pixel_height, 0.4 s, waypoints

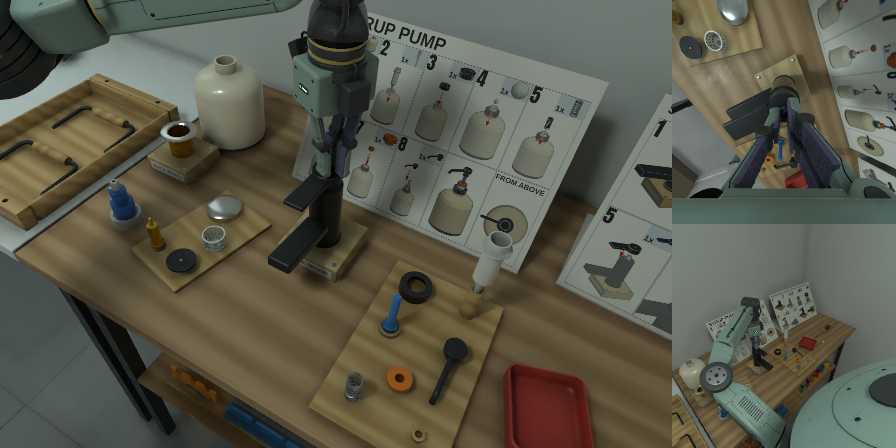R 14 406 491, 0 100 0, 82 0 57, 8. Camera 589, 4 73 68, 100 -5 0

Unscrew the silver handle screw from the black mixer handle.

R332157185500392500492
